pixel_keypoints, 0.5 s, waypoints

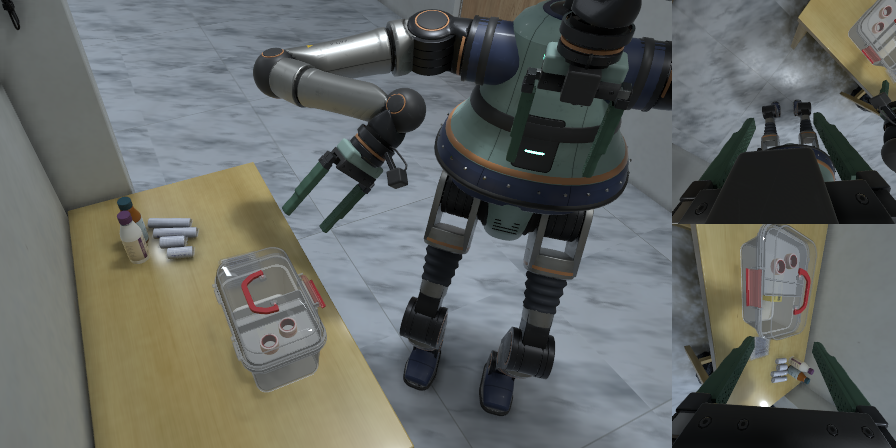R -44 -13 851, -65 71 27, -64 -32 -70, 80. L 268 -82 640, 0 72 69, -94 -24 25, 80. Camera 784, 0 -72 -69

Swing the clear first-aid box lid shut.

R521404497493498498452468498 L743267500
